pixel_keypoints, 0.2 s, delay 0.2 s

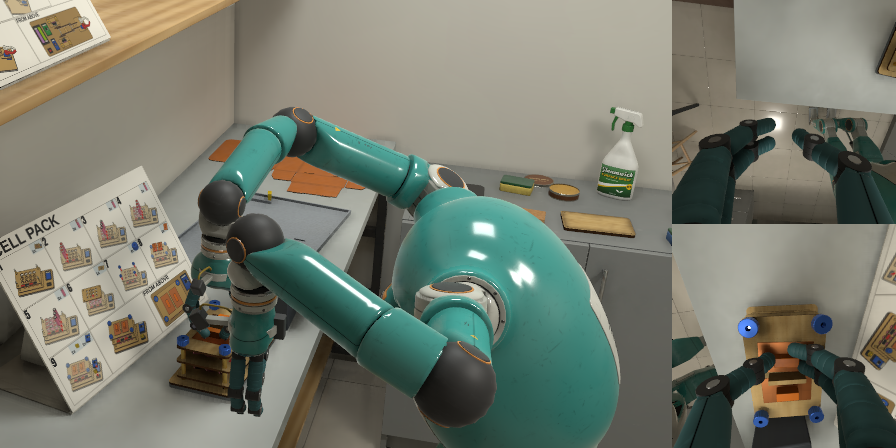R -206 178 1414, -11 90 42, -96 -21 20, 18, tips 0 -18 145, 12 12 145, -12 22 147. L -114 235 1132, -6 91 42, 14 -41 90, 17, tips 0 18 145, 12 -17 146, -12 -17 147. Base. Camera 858, 6 -91 -41

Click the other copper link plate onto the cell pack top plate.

R382561499388656500370649499t500501500m500500500 L417643500420743502413769498t500500500i500500500m500501500 B500500500
